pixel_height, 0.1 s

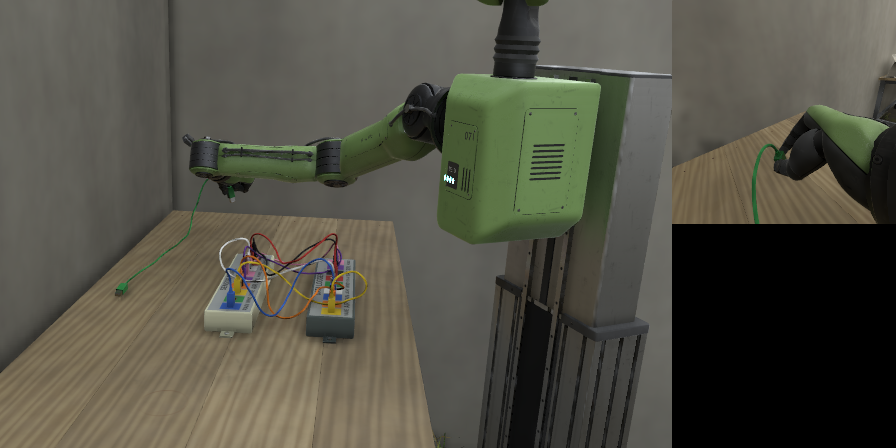R -246 380 1638, -26 72 64, 81 -20 56, 3, tips 15 34 124, 16 60 126, 7 45 64, -10 43 56. Base. Camera 543, 1 27 96, 100 -4 0

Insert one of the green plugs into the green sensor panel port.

R232187166506512518497t502516494i503483494m500501500r500500500 B500500500
